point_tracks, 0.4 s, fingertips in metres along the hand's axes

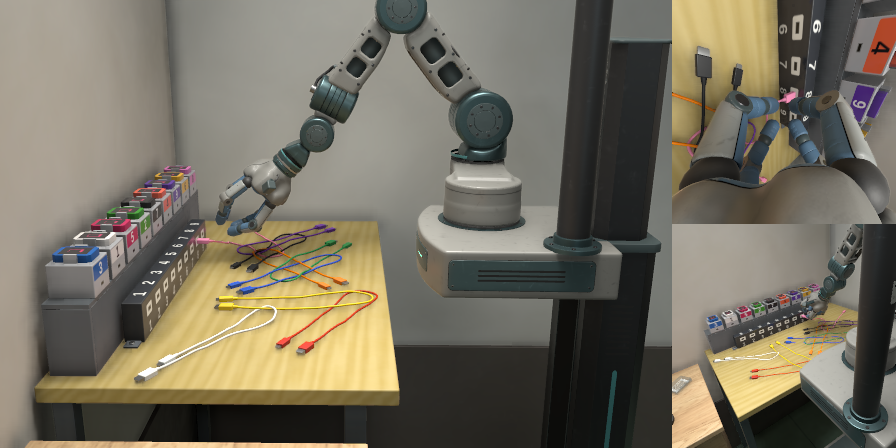R -221 -6 1473, -71 68 21, -49 -67 56, 26, tips 0 -23 158, 22 0 157, 0 22 158, -23 0 157. Base. Camera 479, 0 -96 -27
0: (268.5, 180.5, 1.448)
1: (233.5, 227.7, 1.460)
2: (224.7, 212.9, 1.485)
3 thumb: (0.000, -0.023, 0.158)
4 index: (0.022, 0.000, 0.157)
5 middle: (0.000, 0.022, 0.158)
6 ring: (-0.023, 0.000, 0.157)
base: (0.000, 0.000, 0.000)

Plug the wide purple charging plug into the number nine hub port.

0: (268.8, 180.1, 1.450)
1: (233.9, 227.2, 1.462)
2: (225.0, 212.4, 1.487)
5 middle: (0.000, 0.022, 0.157)
